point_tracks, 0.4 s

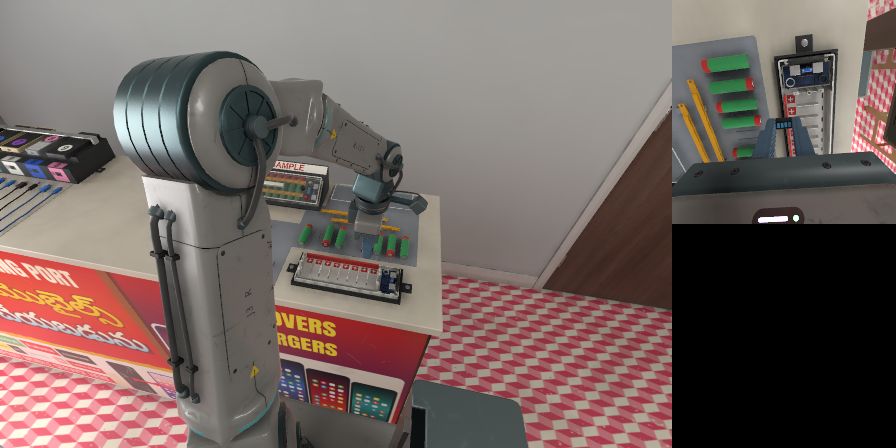R 70 52 710, 0 74 68, -24 66 -72, 21. Base. Head -77 42. Camera 584, 0 -74 -68
0: (371.2, 204.2, 0.629)
1: (368.6, 240.4, 0.725)
2: (365.5, 253.5, 0.696)
base: (0.000, 0.000, 0.000)
head: (-1.351, 0.742)

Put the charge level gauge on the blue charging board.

0: (390.3, 223.3, 0.603)
1: (384.5, 260.3, 0.694)
2: (382.9, 270.2, 0.675)
